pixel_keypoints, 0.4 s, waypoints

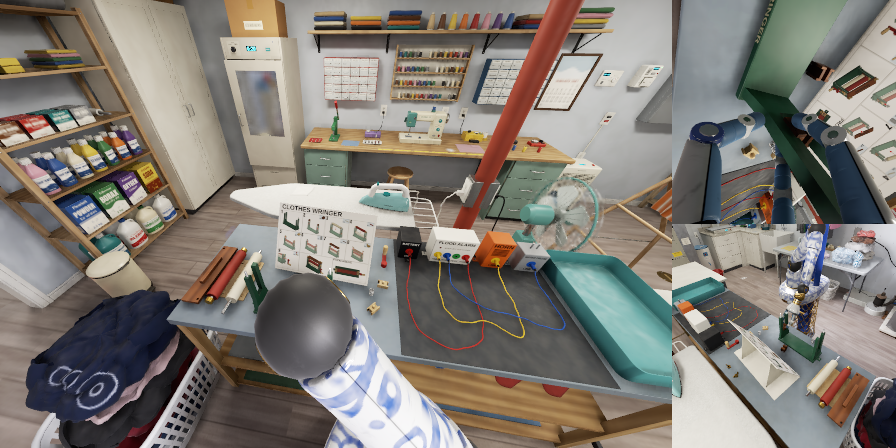R -29 274 772, 11 24 96, 14 -96 23, 34, tips 0 -33 147, 20 8 151, -19 9 152. Base. Camera 1625, 0 -78 -63

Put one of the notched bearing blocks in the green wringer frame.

R486628516491630516492613512t500500500i492499498m508499498 B500500500
